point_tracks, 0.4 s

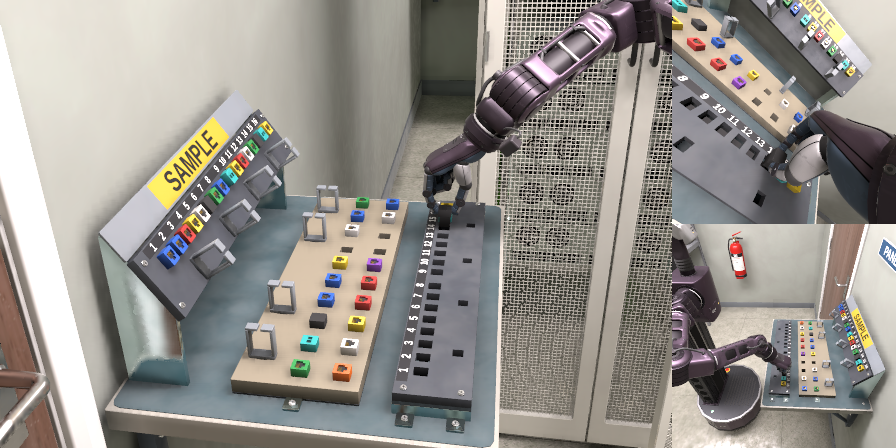R 166 -25 1168, 5 88 47, -98 -5 19, 8, tips 13 25 104, 13 53 105, 5 38 52, -8 35 47, -18 35 43. Base. Camera 597, -5 -88 -47
0: (445.8, 132.3, 1.112)
1: (453.3, 206.7, 1.166)
2: (434.9, 205.8, 1.171)
3: (0.013, 0.025, 0.104)
4: (0.013, 0.053, 0.105)
5: (0.005, 0.038, 0.052)
6: (-0.008, 0.035, 0.047)
7: (-0.018, 0.035, 0.043)
base: (0.000, 0.000, 0.000)

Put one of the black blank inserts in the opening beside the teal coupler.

0: (444.6, 136.7, 1.118)
1: (450.1, 210.8, 1.171)
2: (436.9, 210.2, 1.175)
3: (0.014, 0.035, 0.102)
4: (0.015, 0.043, 0.102)
6: (-0.008, 0.034, 0.048)
